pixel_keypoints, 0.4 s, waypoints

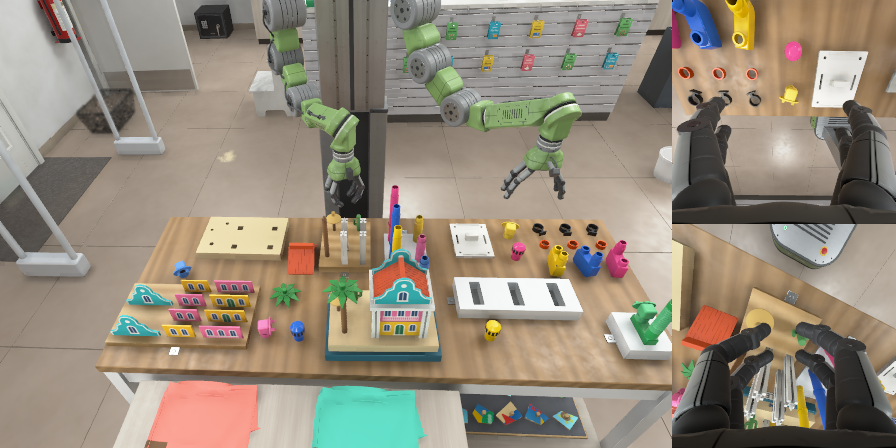R 28 -81 1321, 5 74 67, 92 -29 25, 27, tips 18 -22 146, 18 21 147, -18 21 147, -18 -21 147. L 565 -95 1225, 4 73 68, -100 -1 7, 126, tips 18 74 147, 18 -74 147, -18 -74 147, -18 74 147. Base. Camera 986, -4 -73 -68

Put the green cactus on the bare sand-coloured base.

R523431496518481496528475497t500500501i500500500m500500500r500500500 L705397499667449500719450499 B500500500
